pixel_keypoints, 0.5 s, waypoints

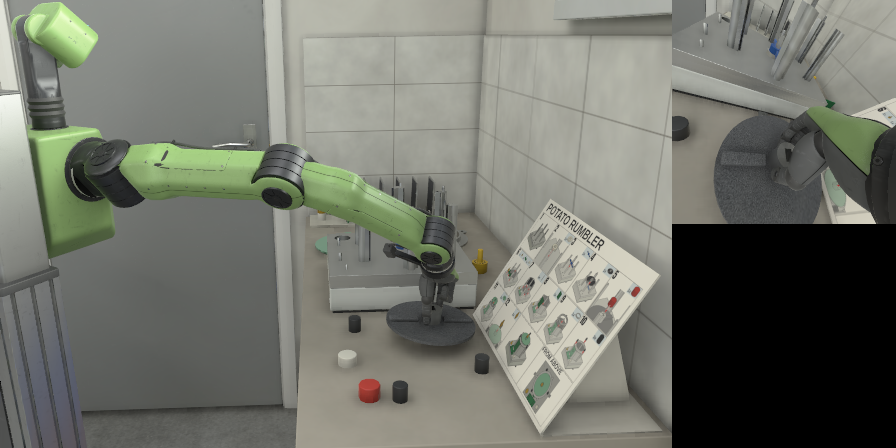R 191 182 1234, -5 95 32, 39 -27 88, 31, tips 16 25 124, 24 70 125, 7 71 125, -10 42 56. Base. Camera 1360, -2 -95 -30

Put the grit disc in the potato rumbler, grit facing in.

R608417460600511464601503456t505543479i497478493m499476490r500500500 B500500500
